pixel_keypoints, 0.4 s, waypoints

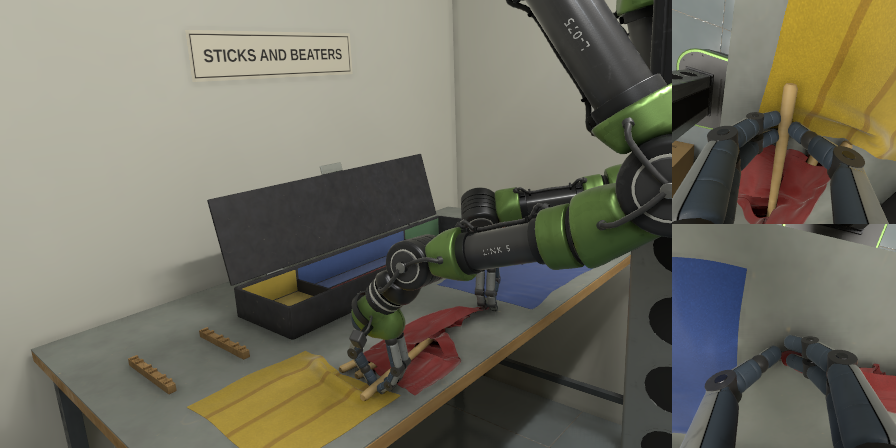R 345 175 1194, 8 97 23, -51 24 -83, 4, tips 0 -12 145, 12 9 147, -12 9 146. L 71 258 891, 4 95 31, -84 -14 53, 8, tips 0 13 145, 12 -11 147, -12 -12 147. Base. Camera 1295, -8 -97 -24

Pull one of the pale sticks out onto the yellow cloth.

R651534498654607501651615496t500500500i500500500m500500500 L540633500536726498547732502t500486494i500511496m500513495 B500500500
